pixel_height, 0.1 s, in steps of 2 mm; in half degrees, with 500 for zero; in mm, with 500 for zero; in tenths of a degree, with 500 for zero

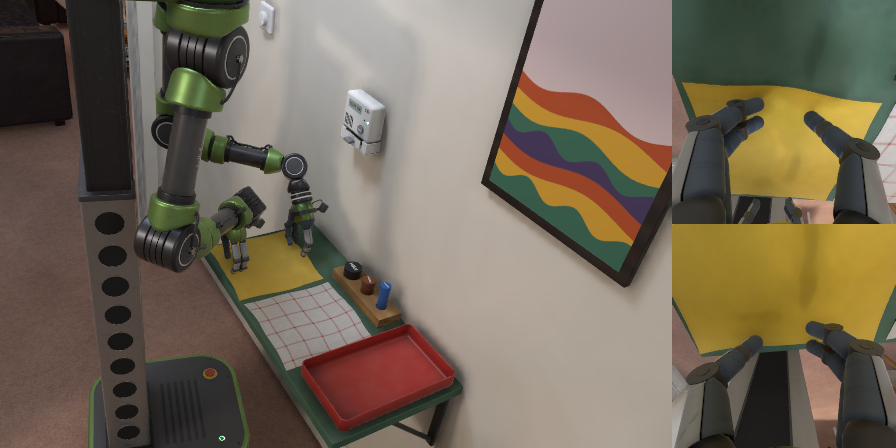R -150 1074 1365, 0 100 -1, 52 -1 -85, 47, tips 0 -32 145, 12 32 147, -12 32 147. L 27 1075 1467, 0 100 1, 51 1 -86, 44, tips 0 31 146, 12 -30 147, -12 -30 147. Base. Camera 1929, 7 56 83, 99 -13 0

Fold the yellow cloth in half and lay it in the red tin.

R231264420500500500493t500502500i500497500m500498500 L297249420500500500499t500500500i500499500m500499500 B500500500
